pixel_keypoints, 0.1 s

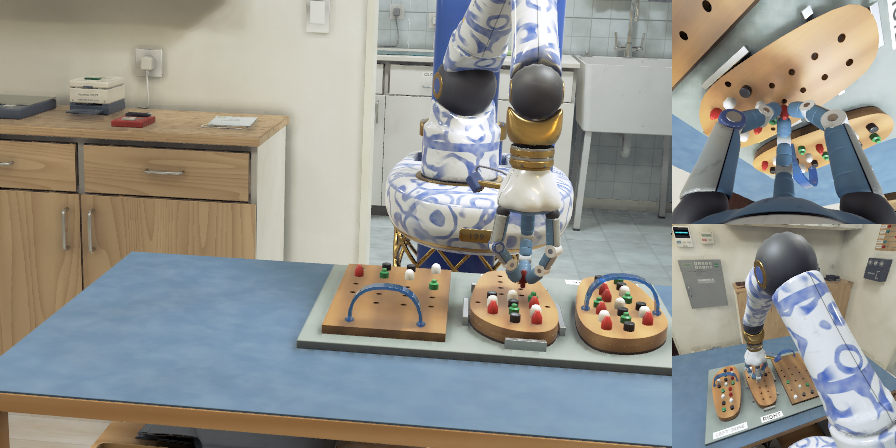R 263 67 1445, -2 97 23, 95 -5 31, 9, tips 0 -12 146, 12 7 146, -10 6 146. Base. Camera 1269, 3 -97 -24

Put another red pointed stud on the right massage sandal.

R690454502678580503691579501t500506497i491495495m507497496
